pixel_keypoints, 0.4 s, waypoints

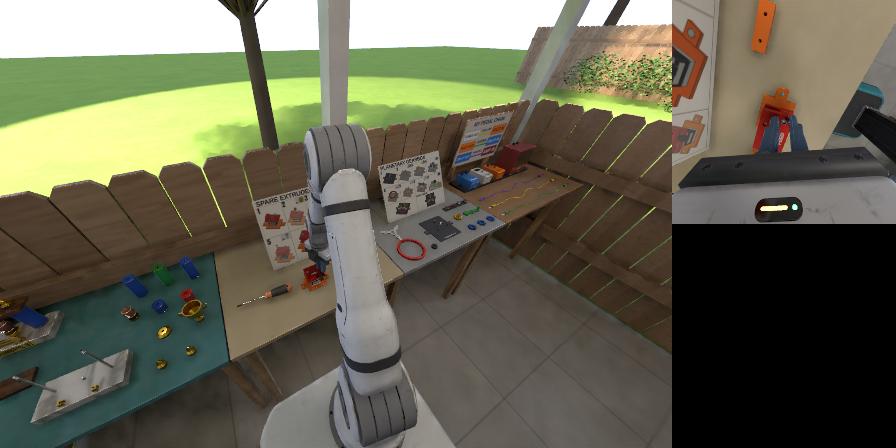R -56 165 858, 0 77 64, 77 40 -49, 14. Base. Camera 768, 0 -76 -65

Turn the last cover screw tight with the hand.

R483530500482562496487565504 B500500500
